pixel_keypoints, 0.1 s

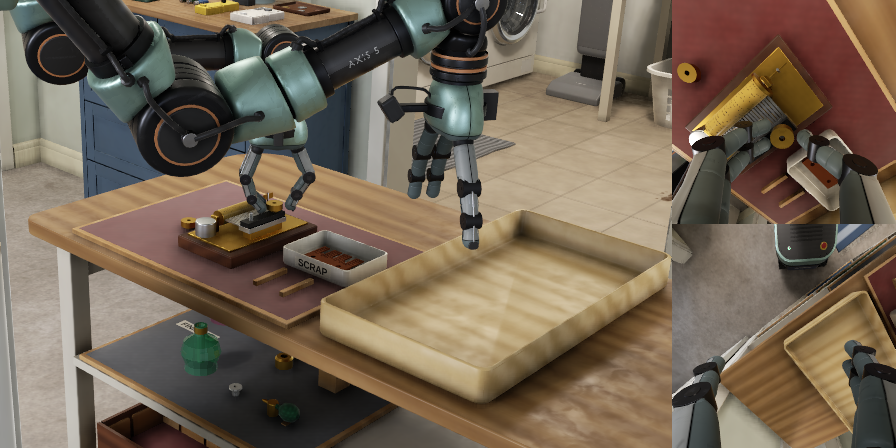R 121 -17 1230, -4 93 38, -26 -37 89, 126, tips 0 -75 146, 12 74 147, -12 74 147. L -93 -36 1732, -4 93 37, 100 1 10, 28, tips 0 23 146, 12 -22 146, -12 -22 147. Base. Camera 693, 4 -93 -37

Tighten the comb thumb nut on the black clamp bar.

R618318500 L441353500452464499427463500t500495500i500504501m500506500 B500500500
